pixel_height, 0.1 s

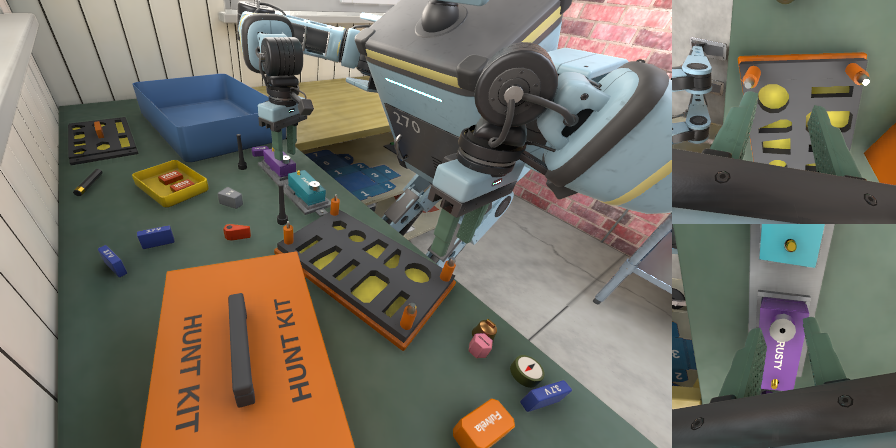R -100 345 709, 0 100 0, -59 0 -80, 34. L 187 281 335, 0 100 0, -83 0 -56, 45. Base. Camera 419, 4 62 78, 100 -7 0

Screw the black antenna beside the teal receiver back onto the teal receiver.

R284146093500478500500 L452239136500500500500 B500500500
